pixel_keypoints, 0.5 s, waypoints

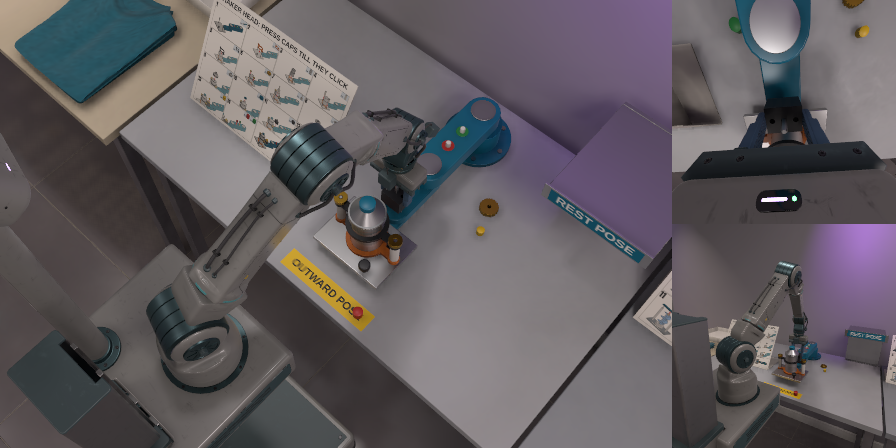R 127 -67 1631, 2 47 88, 73 59 -33, 50. Base. Camera 1555, -3 -46 -89

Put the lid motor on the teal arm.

R561410506547443505569467507 B500500500
